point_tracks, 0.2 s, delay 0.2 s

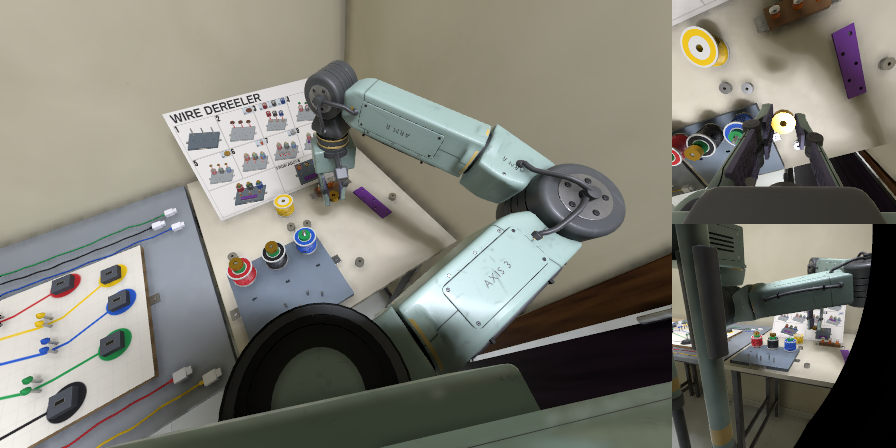R -5 -76 576, 1 59 81, 98 -18 12, 27. Base. Head -10 54. Camera 1338, 0 -59 -81
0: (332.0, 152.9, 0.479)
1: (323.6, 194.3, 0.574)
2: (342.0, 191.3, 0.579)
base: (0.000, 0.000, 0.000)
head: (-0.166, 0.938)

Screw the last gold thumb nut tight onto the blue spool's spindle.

0: (296.0, 180.9, 0.443)
1: (296.7, 224.2, 0.531)
2: (309.2, 213.4, 0.550)
